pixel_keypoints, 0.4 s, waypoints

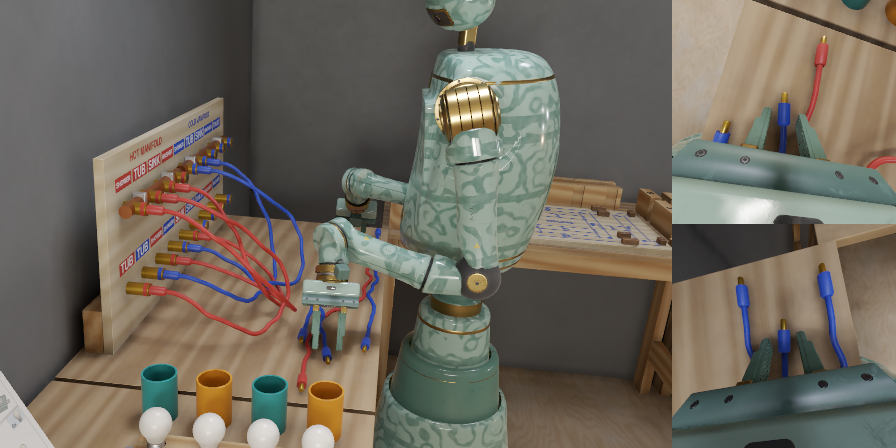R 53 26 1921, -4 65 76, 99 10 -3, 35. L -17 234 1290, -7 98 -21, -100 -7 2, 35. Base. Camera 1460, 6 -95 -32

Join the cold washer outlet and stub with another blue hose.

R520474503508515502527517502 L495592500476682500504686500 B500500500
